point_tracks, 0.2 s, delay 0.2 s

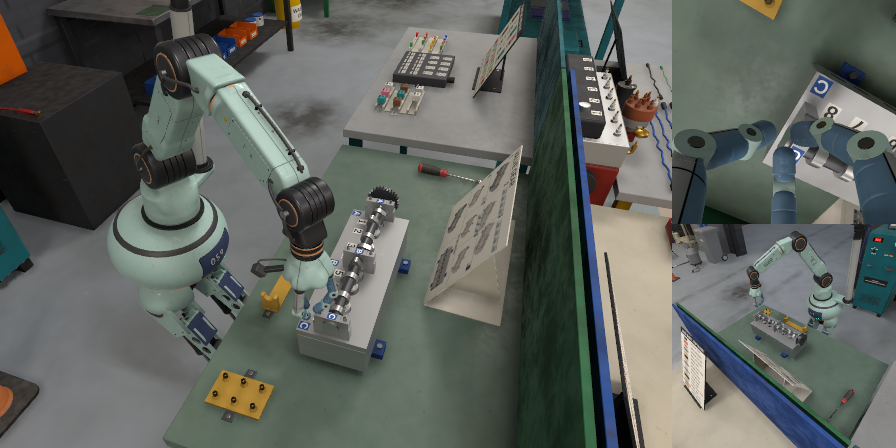R -52 167 907, -1 80 60, 37 -56 74, 12, tips 0 -15 145, 12 7 144, -12 7 144. Base. Camera 945, -2 -75 -66
0: (306.8, 262.3, 0.834)
1: (305.4, 313.2, 0.895)
2: (312.1, 301.9, 0.919)
3: (0.000, -0.015, 0.145)
4: (0.012, 0.007, 0.144)
5: (-0.012, 0.007, 0.144)
base: (0.000, 0.000, 0.000)

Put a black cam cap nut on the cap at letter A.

0: (280.4, 298.7, 0.860)
1: (280.8, 345.9, 0.921)
2: (289.1, 331.0, 0.950)
3: (0.000, -0.018, 0.147)
4: (0.016, 0.009, 0.147)
5: (-0.015, 0.009, 0.147)
